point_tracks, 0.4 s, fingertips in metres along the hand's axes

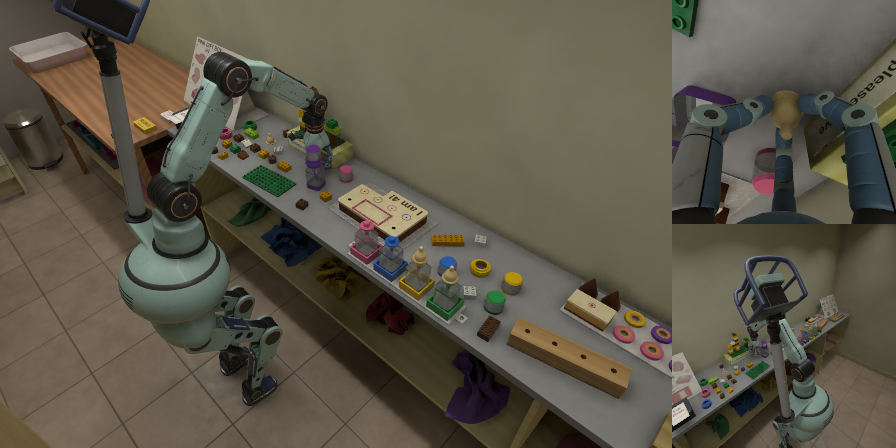R -66 -217 1686, 4 74 67, 66 -52 54, 28, tips 0 -20 146, 20 12 146, -20 11 147. Base. Camera 1001, -5 -74 -67
0: (314.9, 136.1, 1.605)
1: (312.7, 167.3, 1.673)
2: (321.7, 161.4, 1.699)
3 thumb: (0.000, -0.020, 0.146)
4 index: (0.020, 0.012, 0.146)
5 middle: (-0.020, 0.011, 0.147)
base: (0.000, 0.000, 0.000)

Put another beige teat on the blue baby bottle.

0: (313.1, 112.9, 1.544)
1: (311.1, 146.1, 1.612)
2: (320.0, 140.6, 1.637)
4 index: (0.019, 0.011, 0.146)
5 middle: (-0.018, 0.011, 0.146)
